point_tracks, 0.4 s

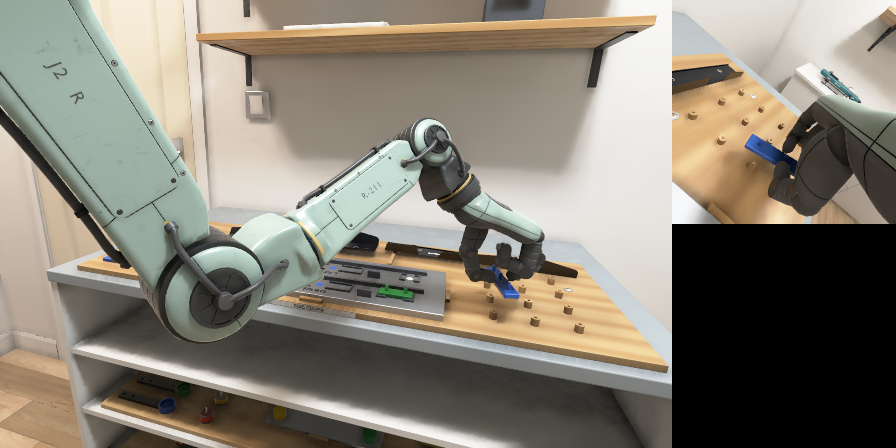R 268 95 613, 11 95 30, 99 -7 -13, 7, tips 23 37 129, 24 73 130, 8 53 77, -14 50 68. Base. Camera 312, 3 -96 -27
0: (503.1, 211.0, 0.576)
1: (492.3, 282.5, 0.615)
2: (509.7, 281.7, 0.611)
3: (0.023, 0.037, 0.129)
4: (0.024, 0.073, 0.130)
5: (0.008, 0.053, 0.077)
6: (-0.014, 0.050, 0.068)
base: (0.000, 0.000, 0.000)

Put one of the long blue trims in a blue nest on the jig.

0: (461.1, 205.9, 0.601)
1: (453.5, 274.6, 0.640)
2: (464.5, 272.7, 0.643)
3: (0.023, 0.042, 0.127)
4: (0.025, 0.069, 0.129)
6: (-0.014, 0.052, 0.068)
